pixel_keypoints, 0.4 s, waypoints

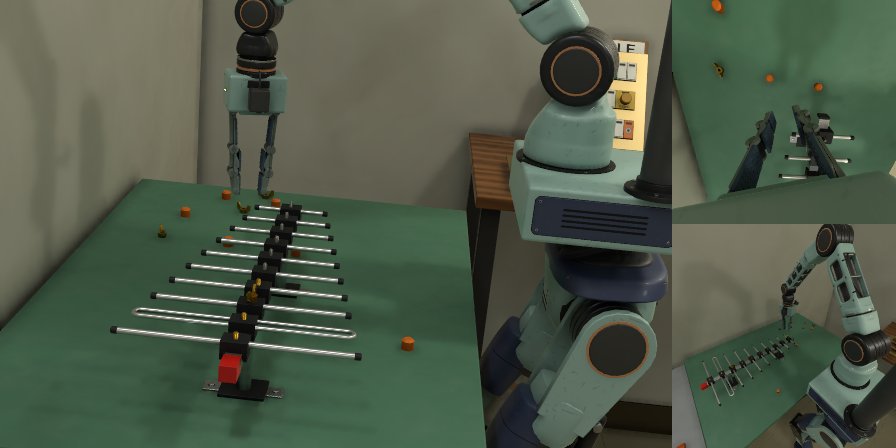R -144 -73 1755, -8 94 33, 97 0 25, 32. Base. Camera 658, 8 -94 -33

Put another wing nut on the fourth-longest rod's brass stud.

R415329579398427575424424581 B500500500
